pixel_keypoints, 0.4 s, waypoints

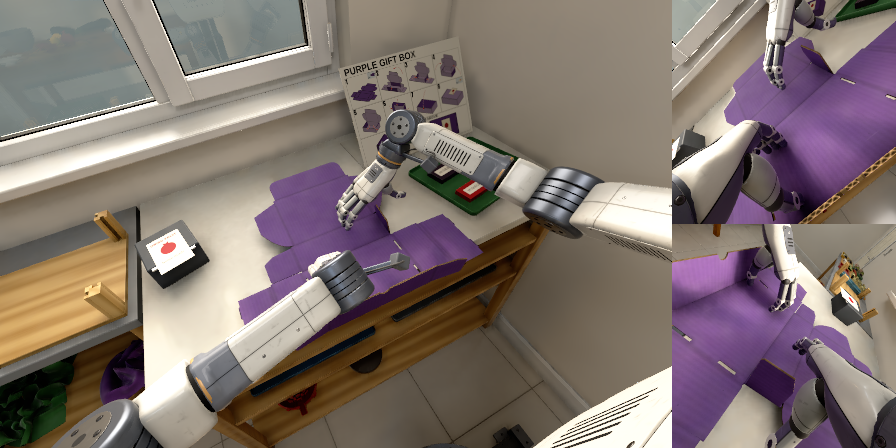R 100 -26 770, 17 62 77, -86 48 -19, 96, tips 15 -37 106, 21 130 107, 3 131 109, -13 131 104, -31 125 83. L 12 141 659, 10 68 73, 30 68 -67, 71, tips 14 -2 124, 21 -86 126, 4 -91 125, -12 -91 121, -28 -93 108. Base. Camera 1440, -9 -69 -72

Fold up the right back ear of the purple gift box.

R510436498535468504498503500t500500500i500500500m501499500r501501500l500500500 L499553517510627517498579510t502497501i500496500m500501500r500500500l500500500 B500500500
